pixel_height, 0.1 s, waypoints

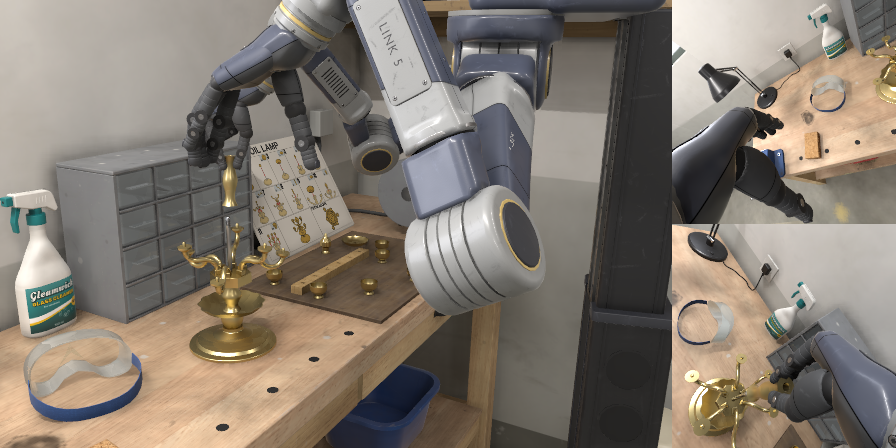R -182 202 1086, 0 100 0, -100 0 8, 8, tips 16 30 125, 24 52 126, 7 54 125, -10 43 55, -22 42 50. L -83 123 692, 0 100 0, 96 0 -28, 96, tips 15 12 123, 21 -106 124, 4 -106 125, -13 -107 122, -28 -104 102. Base. Camera 536, 0 28 96, 100 0 0

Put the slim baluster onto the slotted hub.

R224166324500500501492t502518494i498491496m499493497r500500500l501500500 L258154413500500500500 B500500500
